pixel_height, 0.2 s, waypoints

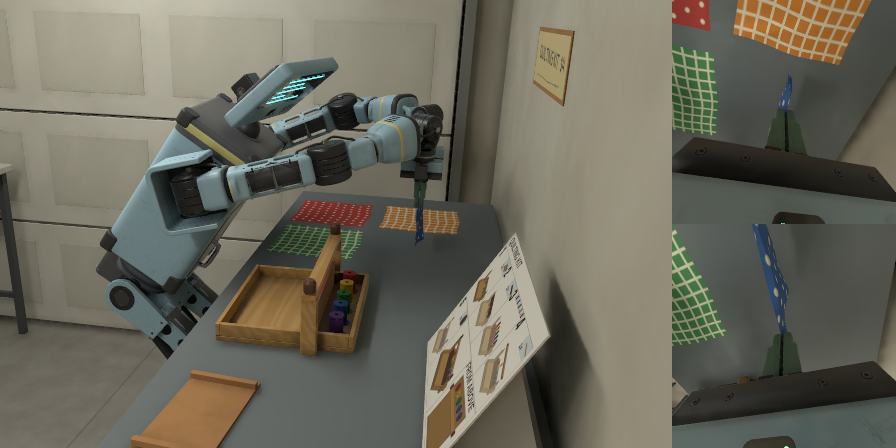R 242 491 1658, 0 100 0, 99 0 -16, 2. L 274 489 1832, 0 100 1, 99 0 -17, 2. Base. Camera 662, 1 32 95, 100 -3 0

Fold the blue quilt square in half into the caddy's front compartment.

R418202170500500500499 L421185172500500500499 B500500500
